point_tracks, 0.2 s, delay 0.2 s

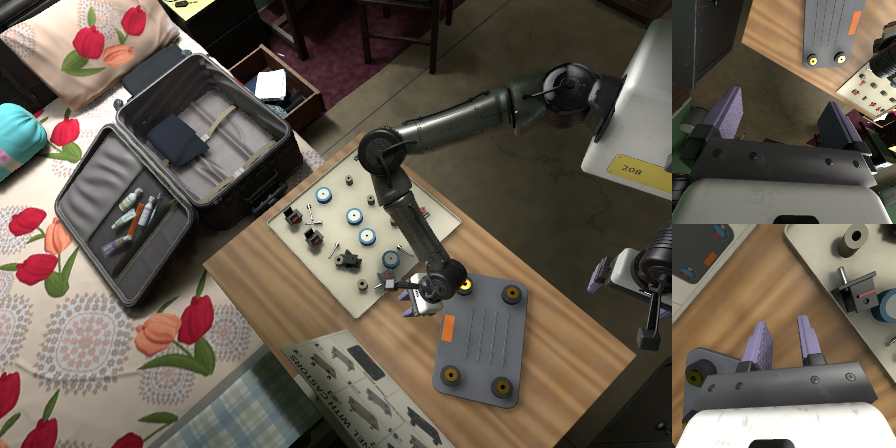R 186 210 1229, -39 49 78, -17 -87 45, 33. L 487 116 795, 15 42 89, -87 -38 33, 94. Base. Camera 1299, -15 -43 -89
0: (432.9, 286.7, 1.135)
1: (409.8, 314.4, 1.217)
2: (404.8, 294.7, 1.241)
10: (660.3, 268.1, 0.688)
11: (591.8, 278.4, 0.814)
12: (664.8, 307.6, 0.776)
base: (0.000, 0.000, 0.000)

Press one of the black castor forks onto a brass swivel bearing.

0: (418.5, 249.4, 1.209)
1: (392.2, 282.7, 1.266)
2: (383.9, 265.7, 1.290)
10: (660.2, 268.0, 0.688)
11: (591.8, 278.3, 0.814)
12: (664.8, 307.5, 0.776)
